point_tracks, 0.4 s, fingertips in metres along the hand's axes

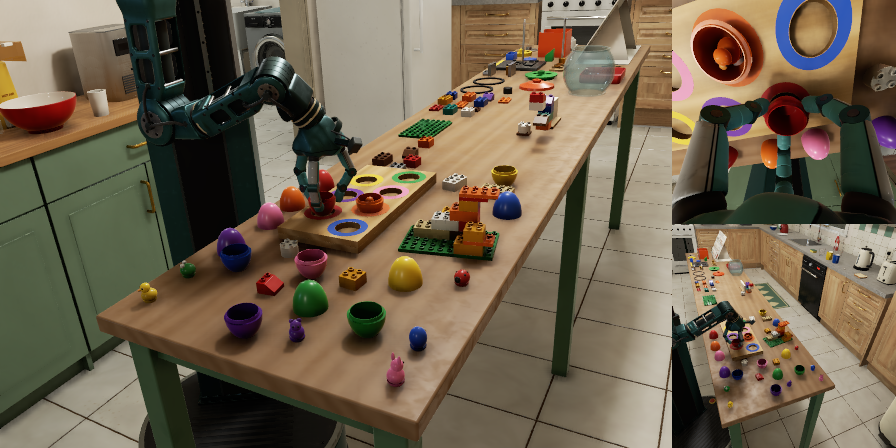R -24 -50 1158, 7 91 42, -96 18 -23, 45, tips 0 -28 152, 28 16 152, -28 16 152. Base. Camera 487, -8 -91 -41
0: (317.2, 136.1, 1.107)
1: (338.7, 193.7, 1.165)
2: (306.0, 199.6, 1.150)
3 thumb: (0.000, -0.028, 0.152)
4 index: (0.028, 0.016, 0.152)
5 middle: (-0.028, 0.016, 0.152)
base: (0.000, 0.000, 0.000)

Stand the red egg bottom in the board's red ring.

0: (317.2, 141.0, 1.111)
1: (335.6, 198.8, 1.167)
2: (310.2, 203.5, 1.155)
3 thumb: (0.000, -0.020, 0.149)
4 index: (0.017, 0.010, 0.148)
5 middle: (-0.017, 0.010, 0.147)
